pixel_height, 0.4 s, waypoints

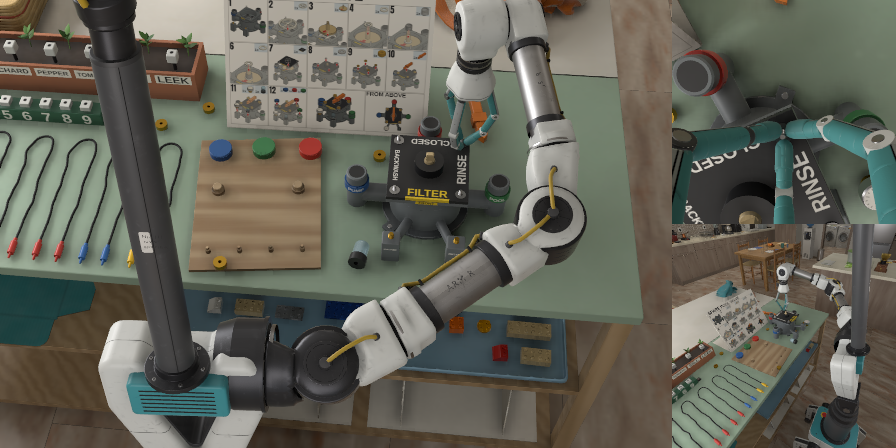R 209 1278 1083, 0 100 1, 49 0 -87, 6, tips 0 -9 200, 8 4 200, -8 5 200. Base. Camera 1411, -2 82 57, 100 2 0

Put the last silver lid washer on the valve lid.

R462140132500500500494t500505499i494497497m507496497 B500500500
